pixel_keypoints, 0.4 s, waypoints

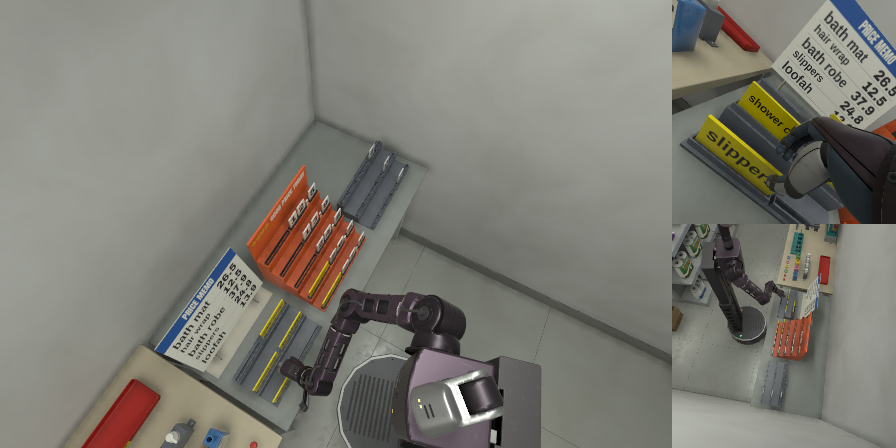R -159 506 1302, -11 38 92, -87 -49 10, 26, tips 12 20 105, 20 59 105, 6 59 105, -9 34 55, -18 33 50. Base. Camera 1483, -1 -45 -90

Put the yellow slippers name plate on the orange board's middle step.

R454720520458725519449717518t500507500i500496500m500494500r500500500l500500500
